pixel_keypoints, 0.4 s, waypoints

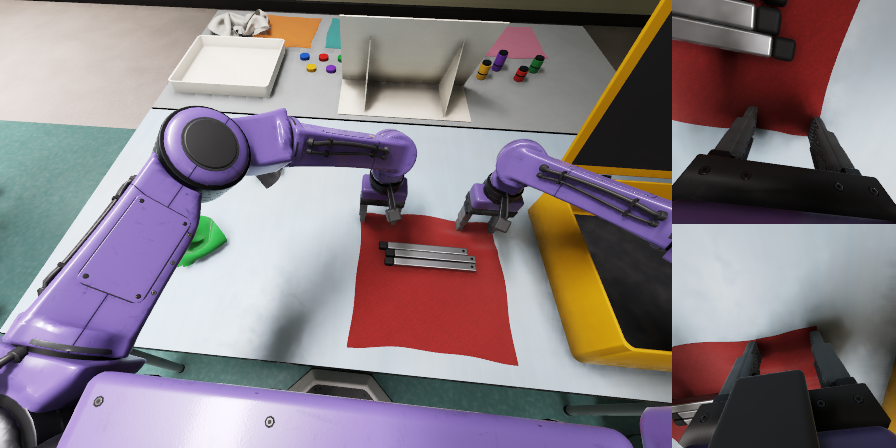R 334 3 712, 0 54 84, 99 9 -6, 64. L 103 -19 725, 0 54 84, -99 -9 6, 64. Base. Head 6 57. Camera 614, 0 -54 -84

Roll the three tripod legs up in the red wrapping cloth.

R658455506620500504652504505 L549441505526487504557490505 B500500501 E499499
